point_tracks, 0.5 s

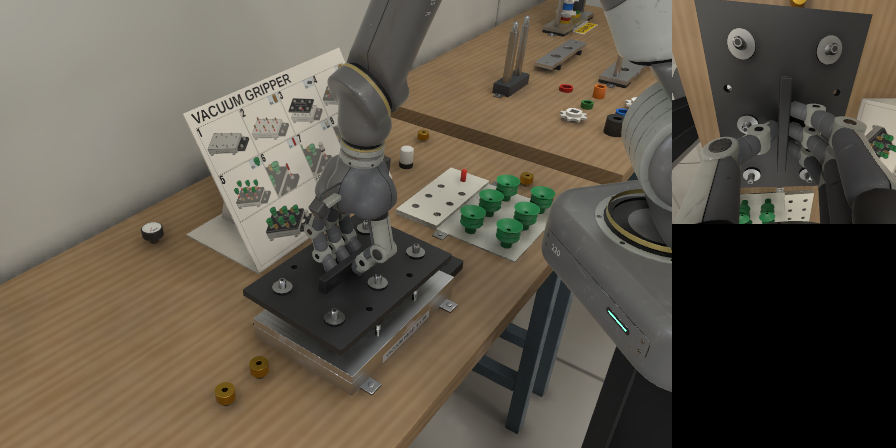R 24 51 977, -6 80 59, -76 -42 49, 7, tips 0 -17 174, 30 14 177, 0 13 178, -30 14 177. Base. Camera 1510, 0 -83 -56
0: (357.0, 190.7, 0.906)
1: (357.4, 260.3, 0.971)
2: (343.7, 252.4, 0.984)
3: (0.000, -0.017, 0.174)
4: (0.030, 0.014, 0.177)
5: (0.000, 0.013, 0.178)
6: (-0.030, 0.014, 0.177)
base: (0.000, 0.000, 0.000)

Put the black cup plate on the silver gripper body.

0: (364.6, 193.3, 0.912)
1: (362.7, 261.4, 0.978)
2: (352.2, 255.7, 0.987)
3: (0.000, 0.018, 0.154)
4: (0.030, -0.006, 0.168)
5: (0.000, -0.009, 0.168)
6: (-0.030, -0.007, 0.168)
